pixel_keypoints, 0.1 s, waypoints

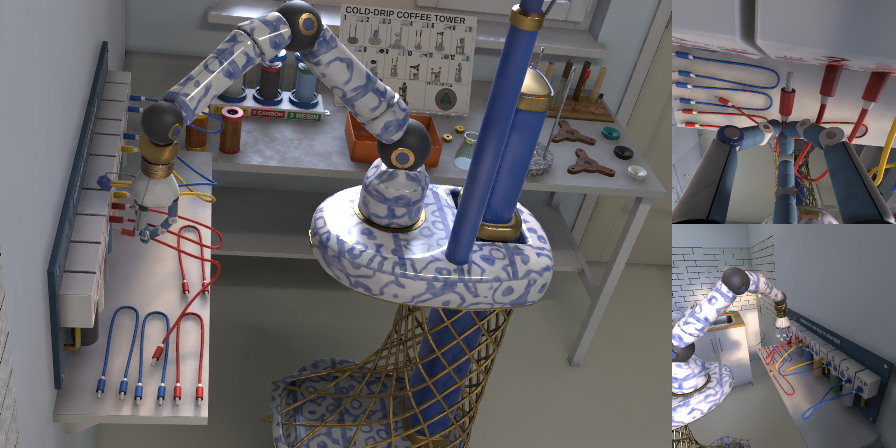R -360 18 1695, -22 78 58, 28 -52 81, 1, tips 0 -12 145, 7 4 143, -4 5 143. Base. Camera 1253, 14 -79 -59

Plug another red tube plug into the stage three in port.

R315438499310518499316507501t500516491i484490488m513489489 B500500500
